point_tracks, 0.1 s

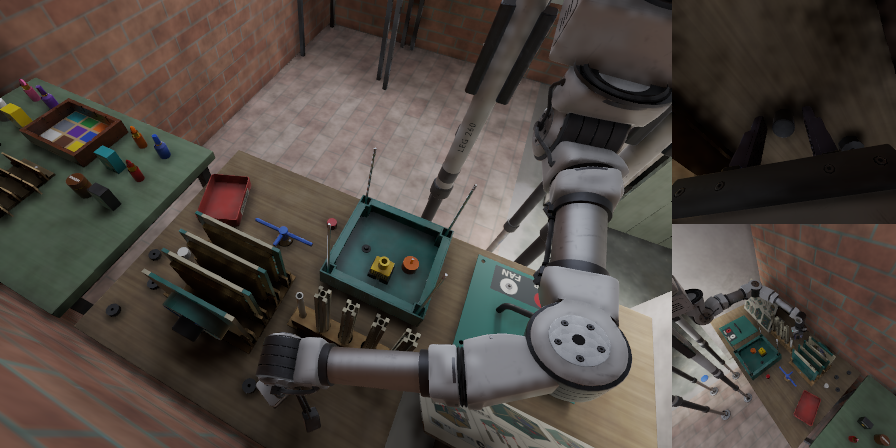R -84 318 665, -3 53 84, -73 57 -38, 44. Base. Camera 748, 3 -54 -84
0: (288.3, 370.2, 0.564)
1: (305.9, 367.8, 0.677)
2: (281.4, 391.4, 0.653)
base: (0.000, 0.000, 0.000)

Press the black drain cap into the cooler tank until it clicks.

0: (288.4, 370.1, 0.564)
1: (300.2, 373.3, 0.671)
2: (287.4, 385.6, 0.658)
